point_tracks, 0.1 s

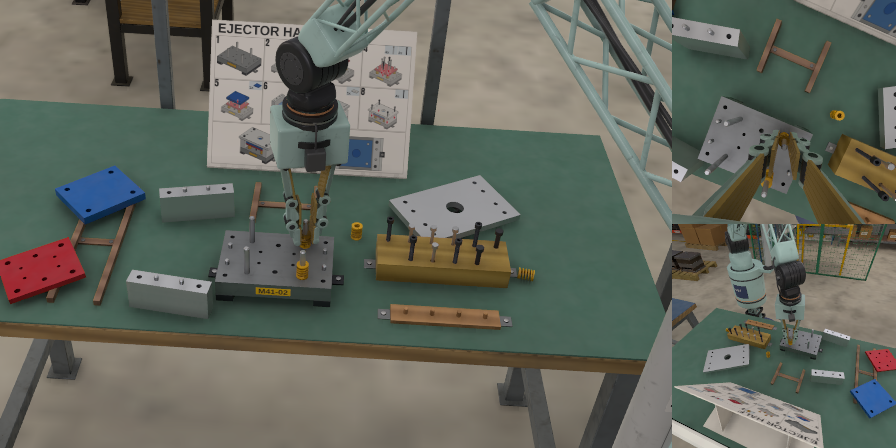R -54 10 1562, -5 78 63, 97 -10 21, 19. Base. Camera 1069, 5 -78 -63
0: (306.7, 174.0, 1.487)
1: (293.9, 229.7, 1.558)
2: (315.2, 227.4, 1.566)
base: (0.000, 0.000, 0.000)

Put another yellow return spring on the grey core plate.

0: (306.8, 174.4, 1.487)
1: (289.2, 230.5, 1.556)
2: (320.0, 227.3, 1.568)
